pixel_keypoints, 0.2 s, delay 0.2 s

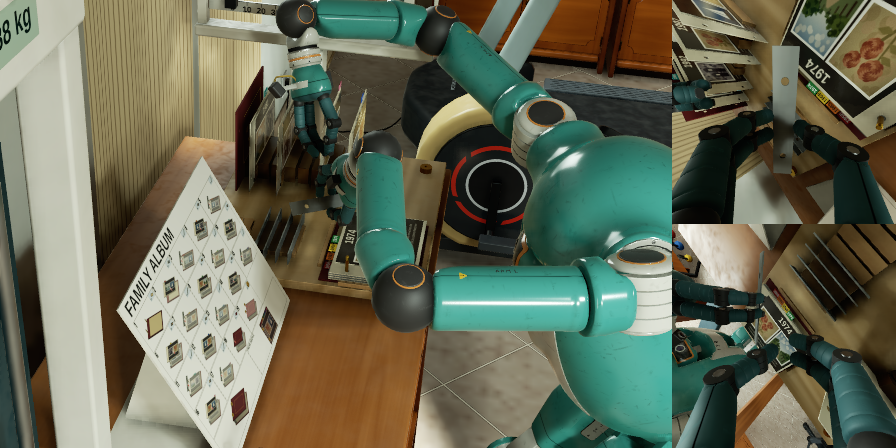R -23 -137 1951, 21 97 10, -59 4 80, 11, tips 0 -15 145, 12 13 147, -12 14 146. L -11 -40 1895, -33 30 90, 25 94 -22, 20, tips 0 19 145, 12 -19 146, -12 -18 147. Base. Camera 1104, 5 -85 -53

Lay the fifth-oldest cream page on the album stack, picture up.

R465244499473343514464342507t500516493i500487495m500487495 L526421495512486491509467492t500495498i500504499m500505499
